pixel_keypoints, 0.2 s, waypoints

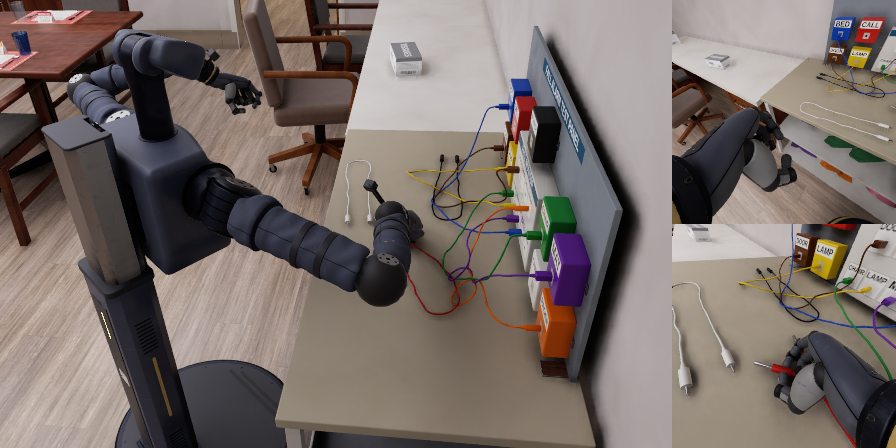R 152 29 1592, -26 48 84, 82 -35 45, 0, tips 18 36 106, 18 59 108, 7 44 63, -10 42 56, -22 42 51. L -243 -316 1729, 39 90 20, -70 43 -57, 13, tips 17 -27 107, 17 -67 107, 6 -43 74, -10 -40 66, -21 -39 59. Base. Camera 941, -4 -82 -57

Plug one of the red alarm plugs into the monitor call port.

R574472493555508495559505493t500505498i501495498m500500500r500500500l501499501 L396273500410334501417330499t500500500i500500500m500500500l500501499 B500500500
